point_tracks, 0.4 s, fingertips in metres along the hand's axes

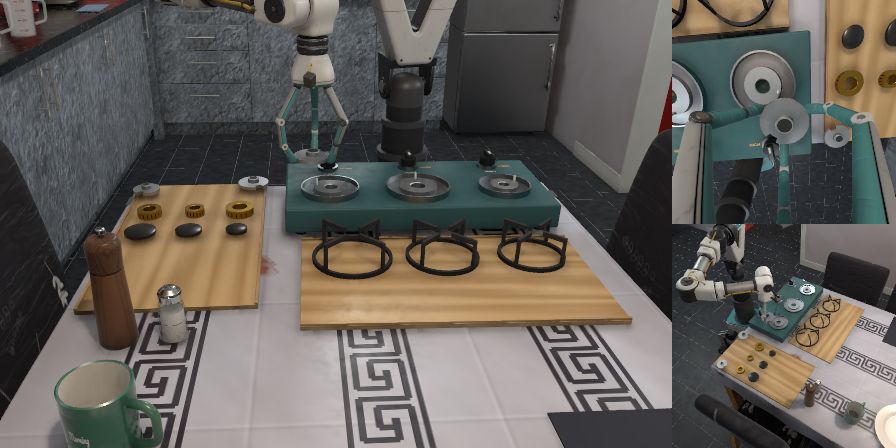R -46 -140 1272, -1 90 44, -85 -24 47, 71, tips 0 -41 199, 36 21 199, -36 21 199. Base. Camera 549, 1 -90 -44
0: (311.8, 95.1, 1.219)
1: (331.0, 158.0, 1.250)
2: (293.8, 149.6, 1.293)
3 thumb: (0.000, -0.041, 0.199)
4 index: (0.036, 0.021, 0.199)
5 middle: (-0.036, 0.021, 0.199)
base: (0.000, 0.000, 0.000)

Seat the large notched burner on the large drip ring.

0: (370.6, 93.6, 1.195)
1: (387.7, 154.5, 1.242)
2: (349.9, 152.1, 1.254)
3 thumb: (0.000, -0.027, 0.197)
4 index: (0.019, 0.011, 0.196)
5 middle: (-0.018, 0.011, 0.195)
